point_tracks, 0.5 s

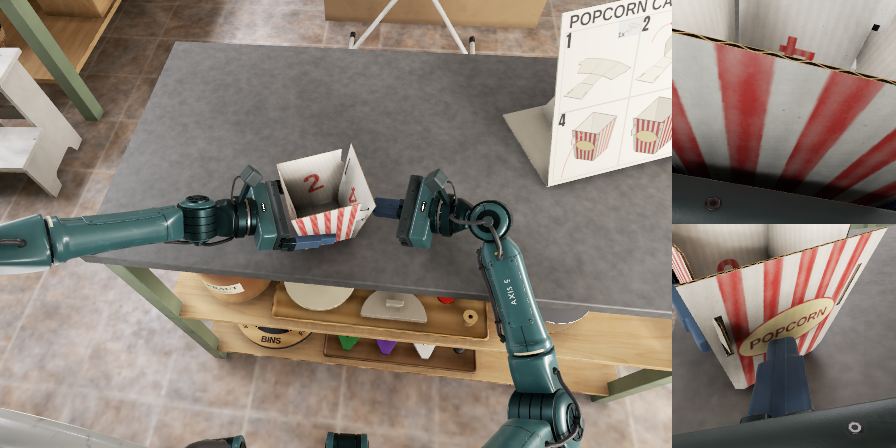R 52 -32 767, -90 -13 42, 27 -91 30, 0. L -28 -20 781, 92 -6 39, 27 83 -50, 100. Base. Camera 1556, -4 -50 -86
0: (433.1, 212.7, 0.717)
1: (363.3, 209.9, 0.764)
2: (366.1, 199.6, 0.770)
10: (252.2, 215.3, 0.734)
11: (328.1, 240.3, 0.751)
12: (311.4, 185.2, 0.811)
base: (0.000, 0.000, 0.000)

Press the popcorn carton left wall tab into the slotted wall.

0: (428.2, 213.7, 0.716)
1: (358.3, 211.9, 0.763)
2: (361.8, 199.5, 0.770)
10: (252.3, 215.3, 0.734)
11: (328.0, 239.5, 0.752)
12: (311.7, 185.9, 0.810)
